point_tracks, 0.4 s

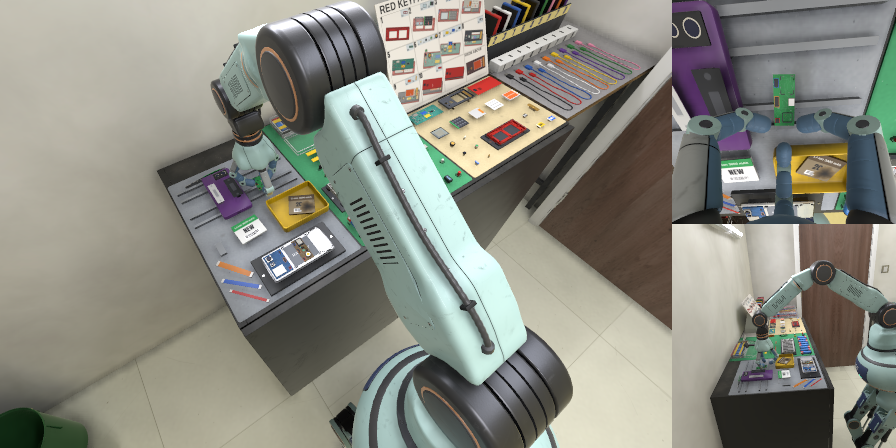R -184 -98 822, 1 58 82, 100 -1 0, 32, tips 0 -24 133, 20 12 133, -21 12 133. Camera 643, 0 -57 -82
0: (251.3, 147.3, 0.724)
1: (251.2, 184.1, 0.822)
2: (271.9, 183.9, 0.822)
3: (0.000, -0.024, 0.133)
4: (0.020, 0.012, 0.133)
5: (-0.021, 0.012, 0.133)

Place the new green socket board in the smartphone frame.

0: (252.9, 152.1, 0.736)
1: (252.7, 187.9, 0.834)
2: (273.0, 187.5, 0.834)
4: (0.021, 0.012, 0.133)
